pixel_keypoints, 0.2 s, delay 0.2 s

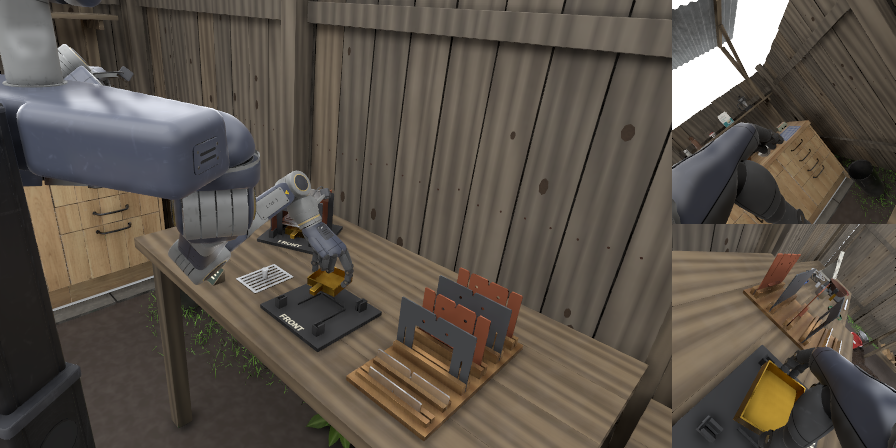R -14 126 1150, -5 90 44, 82 29 -50, 78, tips 16 0 124, 24 93 125, 6 93 125, -10 43 56, -22 42 51. L -576 -295 1136, -18 53 83, 18 84 -50, 96, tips 15 12 123, 21 -106 124, 4 -106 125, -13 -107 122, -28 -104 102. Base. Camera 695, 6 -90 -42

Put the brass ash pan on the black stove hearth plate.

R490528492475582491498603487t501526500i500486501m500488499r500500500l500500501 L256262500 B500500500
